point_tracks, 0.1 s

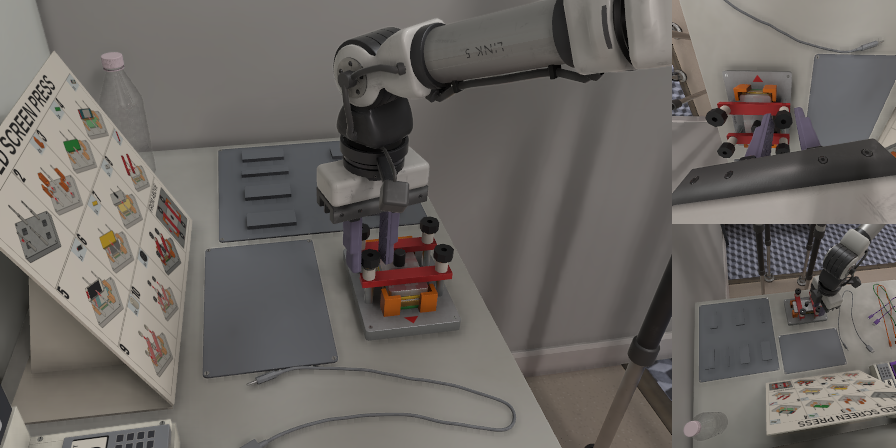R 39 36 709, 0 82 57, -92 23 -32, 30. Base. Camera 1268, 0 -82 -57
0: (372.4, 163.2, 0.640)
1: (388.2, 249.4, 0.717)
2: (349.1, 259.9, 0.701)
base: (0.000, 0.000, 0.000)

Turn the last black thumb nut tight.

0: (372.1, 163.0, 0.641)
1: (382.0, 250.5, 0.715)
2: (354.9, 258.2, 0.703)
